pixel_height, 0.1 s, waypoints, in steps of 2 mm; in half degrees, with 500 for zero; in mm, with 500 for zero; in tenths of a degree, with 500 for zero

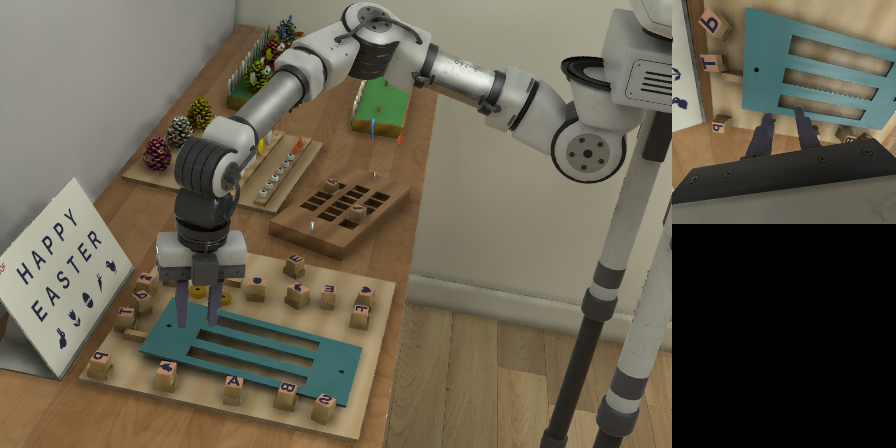R -90 773 1115, 1 100 1, 97 -1 25, 30. Base. Camera 1661, 6 48 88, 99 -13 0

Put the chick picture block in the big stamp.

R171339441500527500500 B500500500
